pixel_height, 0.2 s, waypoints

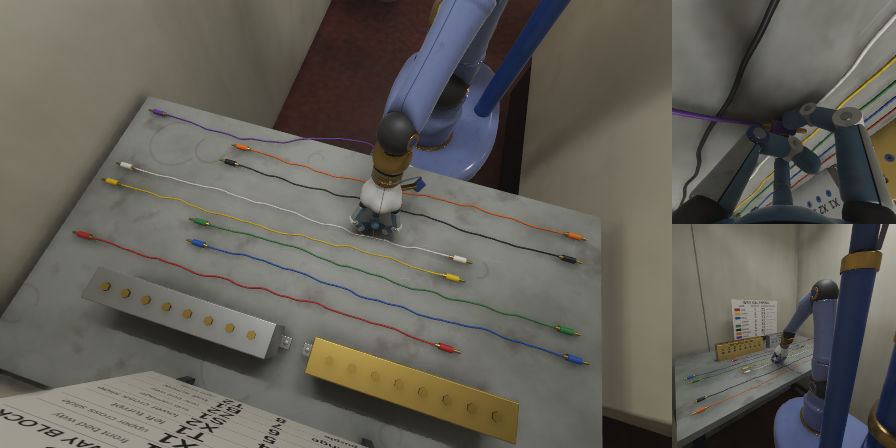R 99 675 242, -7 92 -38, -18 -38 -91, 19, tips 0 28 98, 12 0 129, -12 3 130. Base. Camera 676, 2 94 35, 100 -2 0

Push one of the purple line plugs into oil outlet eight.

R373226014500500500485t500500501i496500498m504500498
